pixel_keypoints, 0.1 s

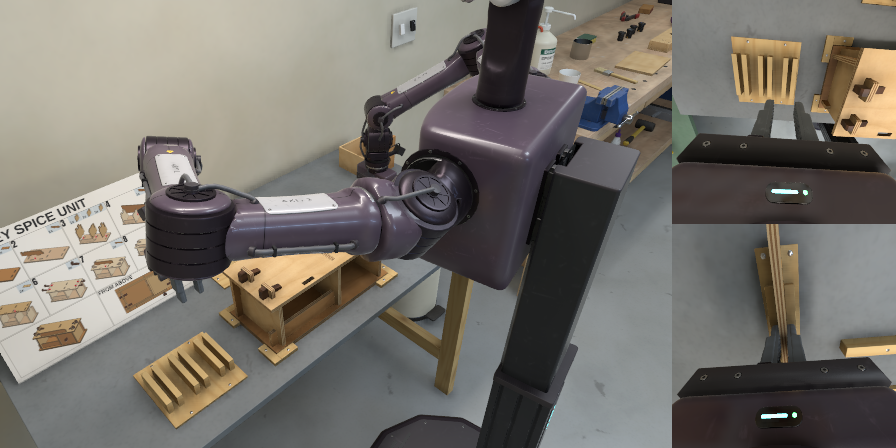R 115 -60 1525, 2 80 60, 70 42 -58, 8. L -276 126 994, 1 80 60, 72 -42 55, 26. Base. Camera 901, -1 -80 -60

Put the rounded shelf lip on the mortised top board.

R539409494536460493541464496 L342524500365589500343607500 B500500500
